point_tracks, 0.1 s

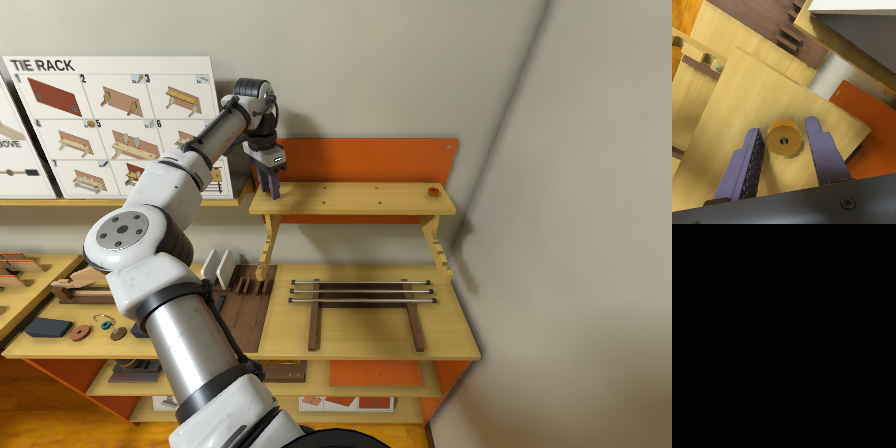R -169 -86 676, -2 77 63, -69 -47 55, 37. Base. Head 0 39. Camera 730, 0 -78 -63
0: (261.9, 144.8, 0.600)
1: (275.6, 194.1, 0.661)
2: (263.2, 185.3, 0.692)
base: (0.000, 0.000, 0.000)
head: (0.000, 0.682)

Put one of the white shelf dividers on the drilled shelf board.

0: (259.2, 136.2, 0.579)
1: (274.4, 187.6, 0.641)
2: (261.1, 179.0, 0.672)
